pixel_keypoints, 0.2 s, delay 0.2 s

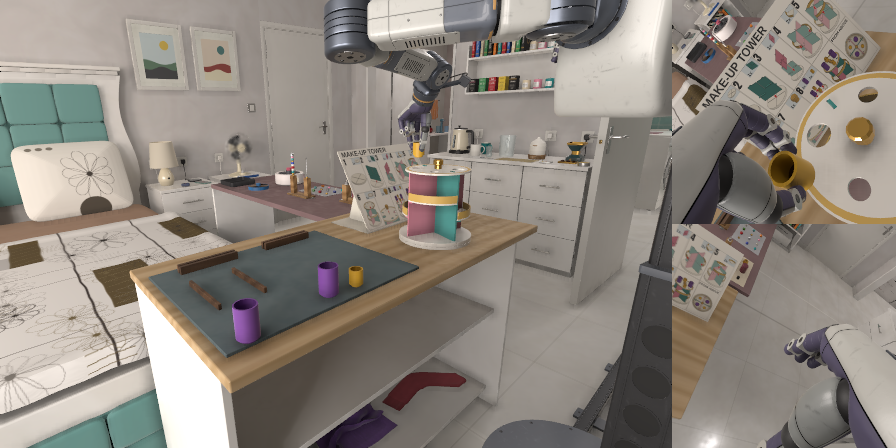R 725 -512 1147, 3 96 29, -51 -24 82, 96, tips 15 -12 123, 21 106 124, 4 106 125, -13 107 122, -28 104 102. L 239 -226 1091, 5 95 31, 24 29 -93, 26, tips 15 -26 124, 24 -68 125, 6 -67 125, -10 -43 56, -22 -42 51. Base. Camera 403, -3 -96 -29

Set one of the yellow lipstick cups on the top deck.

R742182500756244500717252500 L601318568601380573598378559t501487497i499508498m500504499r500500500l501501500 B500500500
